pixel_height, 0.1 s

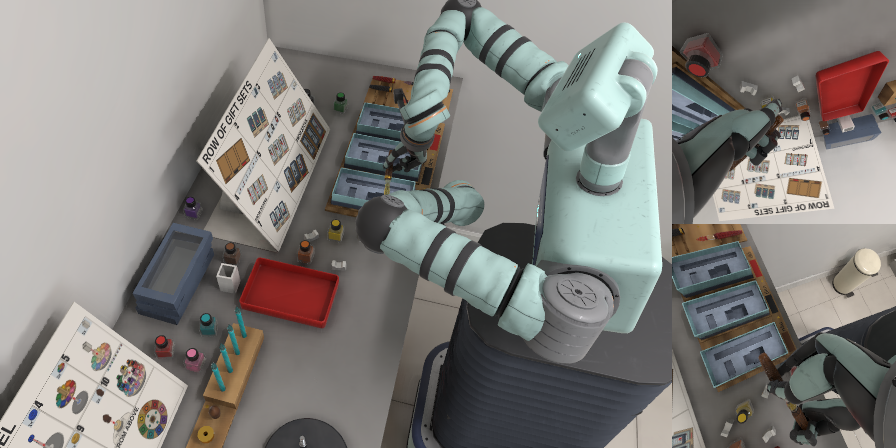R 115 951 884, -66 75 6, 74 64 20, 3, tips 13 29 104, 13 50 105, 6 38 52. L 54 992 775, -98 -17 -11, 20 -89 -41, 0, tips 45 -84 66, 20 -39 47, 4 -38 45. Base. Camera 1142, 0 79 61, 100 0 0

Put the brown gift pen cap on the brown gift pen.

R390173184500500500497t501512496i502488496m500499501 L363218150i500498499m500497499 B500500500
